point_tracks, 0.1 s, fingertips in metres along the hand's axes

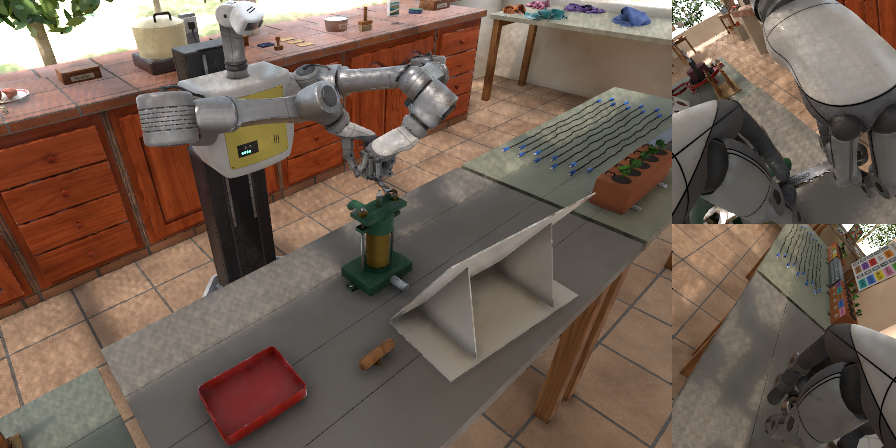R 68 -141 1190, 11 89 44, 87 -30 40, 8, tips 17 39 134, 26 63 135, 7 62 135, -11 43 72. L 98 -113 1126, -12 73 67, 89 -21 40, 0, tips 18 -40 122, 19 -62 124, 7 -49 68, -11 -46 60. Base. Camera 765, -3 -82 -57
0: (356.5, 124.6, 1.138)
1: (356.1, 171.0, 1.185)
2: (365.1, 168.3, 1.196)
3 thumb: (0.017, 0.039, 0.134)
4 index: (0.026, 0.063, 0.135)
5 middle: (0.007, 0.062, 0.135)
6 ring: (-0.011, 0.043, 0.072)
10: (383.9, 136.1, 1.045)
11: (377.9, 176.8, 1.129)
12: (371.0, 178.2, 1.122)
13 thumb: (0.018, -0.040, 0.122)
14 index: (0.019, -0.062, 0.124)
15 middle: (0.007, -0.049, 0.068)
16 ring: (-0.011, -0.046, 0.060)
base: (0.000, 0.000, 0.000)

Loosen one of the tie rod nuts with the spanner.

0: (356.6, 124.6, 1.138)
1: (357.4, 170.6, 1.186)
2: (363.8, 168.7, 1.194)
3 thumb: (0.017, 0.042, 0.133)
4 index: (0.025, 0.061, 0.134)
5 middle: (0.007, 0.060, 0.134)
6 ring: (-0.011, 0.043, 0.070)
10: (384.0, 136.0, 1.045)
11: (377.9, 176.7, 1.129)
12: (371.1, 178.1, 1.121)
13 thumb: (0.019, -0.045, 0.120)
14 index: (0.020, -0.057, 0.121)
